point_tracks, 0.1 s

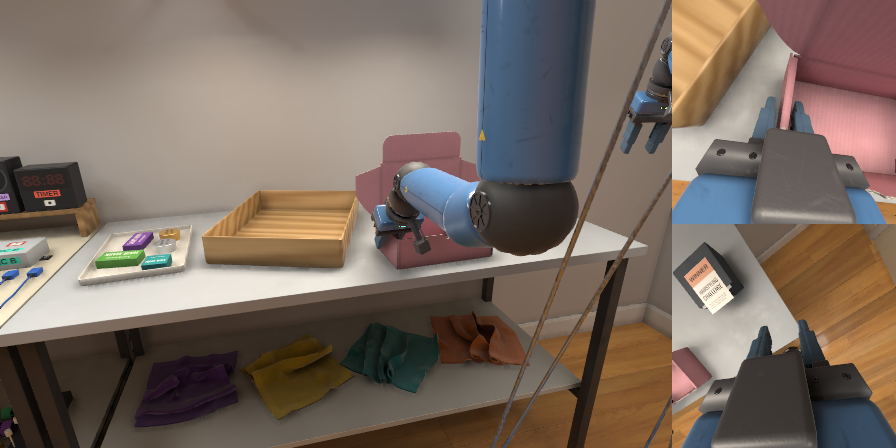R 689 -177 896, 11 72 68, 98 3 -19, 40. L 115 38 902, -13 50 85, 97 -11 21, 25. Base. Camera 1121, -3 -94 -34
0: (661.7, 95.5, 0.814)
1: (622.7, 145.2, 0.902)
2: (652.6, 145.1, 0.890)
10: (399.3, 211.8, 0.800)
11: (394.6, 238.3, 0.907)
12: (375.9, 240.6, 0.898)
base: (0.000, 0.000, 0.000)

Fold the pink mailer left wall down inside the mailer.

0: (662.0, 95.3, 0.813)
1: (622.9, 145.1, 0.901)
2: (652.8, 145.0, 0.889)
10: (404.7, 200.3, 0.764)
11: (399.2, 228.9, 0.872)
12: (379.7, 231.2, 0.862)
